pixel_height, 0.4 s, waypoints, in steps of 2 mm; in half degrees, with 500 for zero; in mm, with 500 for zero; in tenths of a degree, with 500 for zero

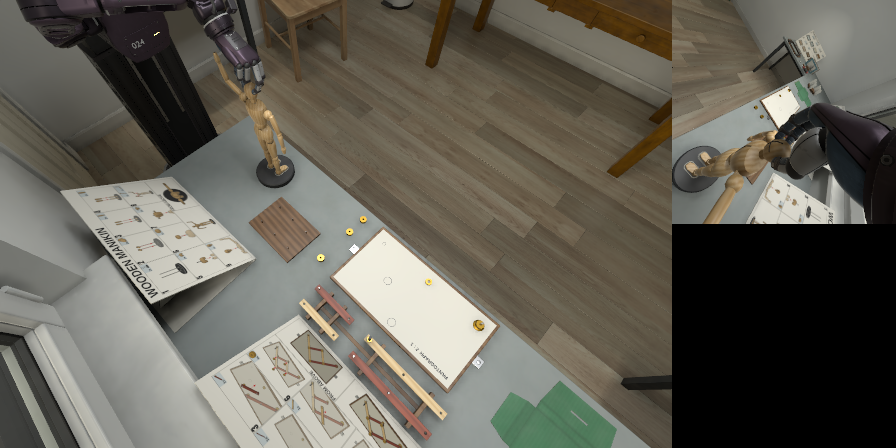R -213 545 653, -8 98 -19, 84 -3 -54, 21, tips 9 23 104, 20 55 105, 3 57 106, -9 36 47, -18 35 43. Base. Camera 1606, -2 89 46, 100 2 0

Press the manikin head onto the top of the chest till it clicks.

R251088524500500500485t506533485i497483493m501482492r500500500l500500500 B500500500
